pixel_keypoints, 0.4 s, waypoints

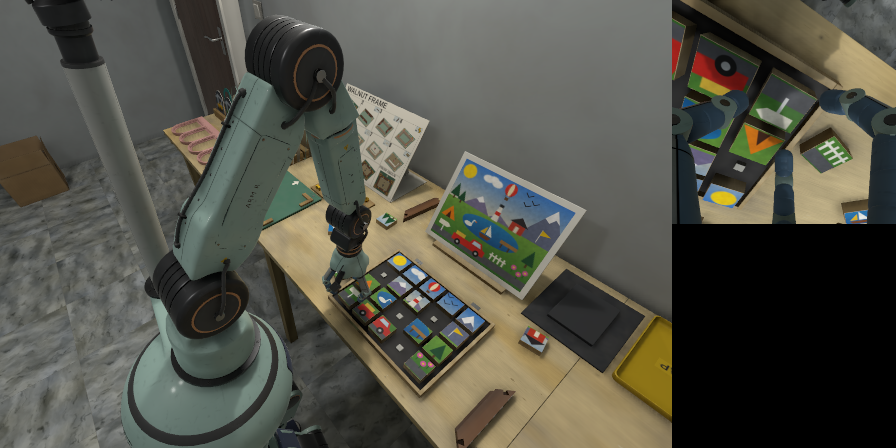R 37 166 912, 4 72 69, -61 -53 59, 66, tips 0 -41 147, 36 21 147, -35 20 146. Base. Camera 805, -4 -73 -69

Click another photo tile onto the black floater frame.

R508528517526584525494565507t500500500i500500500m500500500 B500500500
